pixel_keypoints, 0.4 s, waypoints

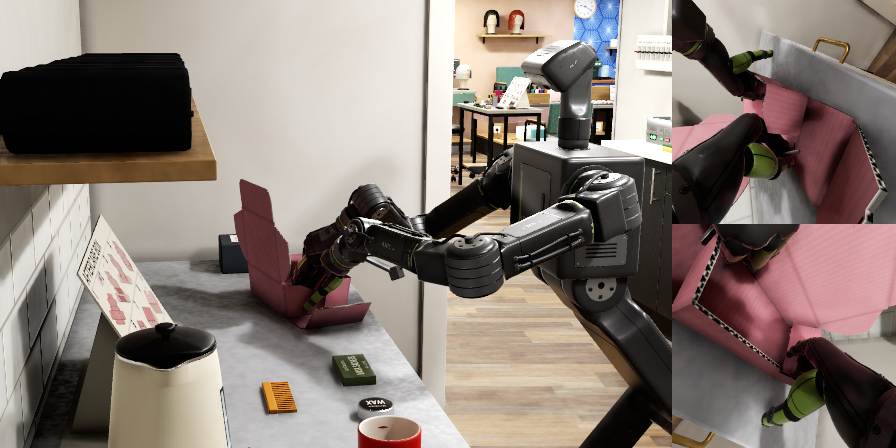R -36 119 2101, -6 76 65, -98 8 -19, 65, tips 15 -5 125, 15 103 123, 6 46 75, -10 41 66, -21 39 59. L -58 167 1907, -59 80 9, 12 20 -97, 0, tips 14 -41 125, 20 -52 125, 4 -54 125, -13 -55 122, -28 -53 110. Base. Camera 576, 0 -98 -20

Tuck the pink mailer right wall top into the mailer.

R485519501502575502463580501t500498500i498513496m500497500r500500500l500500500 L504550500470622500469618500t509467483i499524486m501506498r500505498l503506498 B500500500
